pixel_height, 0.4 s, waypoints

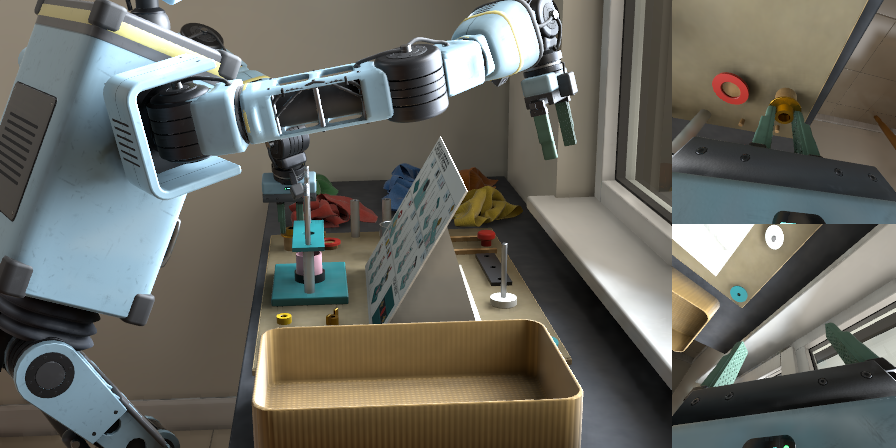R 361 342 1602, 23 97 -12, 46 1 89, 110. L -112 592 2017, -1 97 26, -100 0 -2, 24. Base. Camera 654, -1 28 96, 100 3 0

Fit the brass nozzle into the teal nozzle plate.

R559144312 L287204112500501500490 B500500500
